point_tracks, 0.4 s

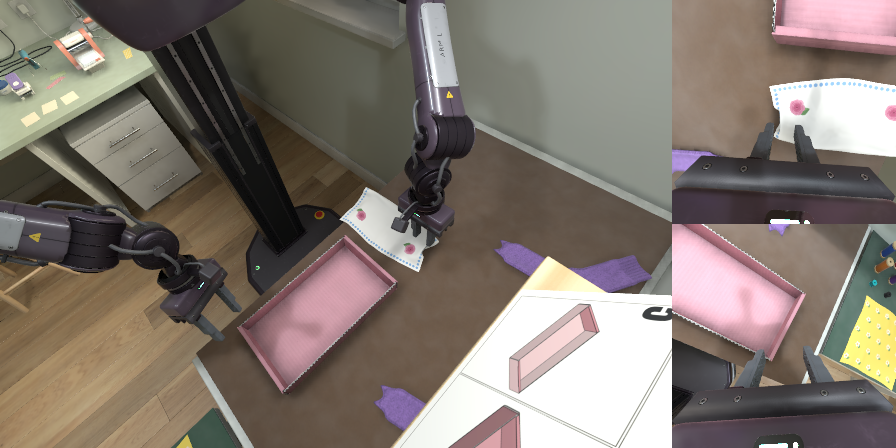R -215 189 614, 38 75 54, -29 65 -70, 54. L 205 28 732, 19 58 79, -66 -52 54, 29. Base. Camera 736, -14 -52 -84
0: (186.1, 279.8, 0.549)
1: (234.9, 304.1, 0.640)
2: (214.6, 336.8, 0.588)
10: (424.6, 202.6, 0.637)
11: (414.3, 229.4, 0.745)
12: (431.3, 240.8, 0.719)
base: (0.000, 0.000, 0.000)

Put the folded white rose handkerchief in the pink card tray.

0: (210.9, 237.3, 0.600)
1: (253.0, 271.2, 0.678)
2: (239.5, 294.0, 0.621)
10: (402.9, 170.5, 0.652)
11: (404.0, 208.6, 0.747)
12: (421.2, 216.7, 0.709)
